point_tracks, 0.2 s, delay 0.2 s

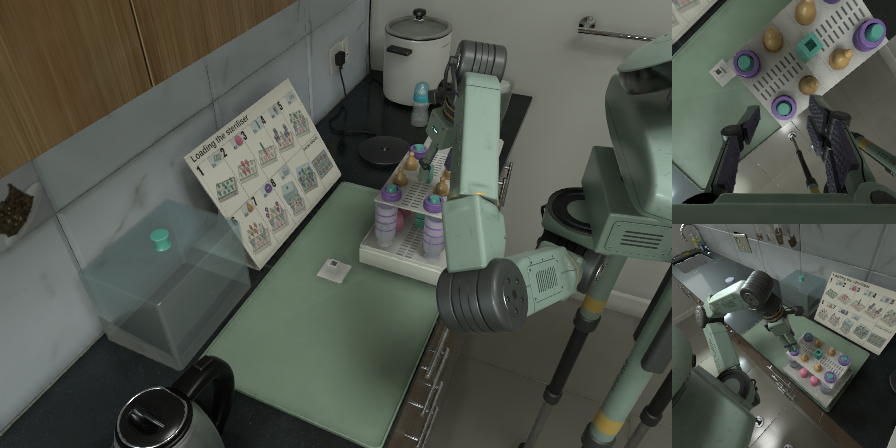R 197 -102 1010, -9 58 81, 91 -28 30, 56. Base. Camera 1701, -2 -77 -64
0: (455.1, 123.9, 0.913)
1: (420.7, 174.7, 0.999)
2: (454.5, 165.0, 1.022)
base: (0.000, 0.000, 0.000)

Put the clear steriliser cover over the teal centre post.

0: (455.0, 124.0, 0.914)
1: (420.6, 174.8, 0.999)
2: (454.5, 165.1, 1.022)
base: (0.013, 0.026, 0.000)
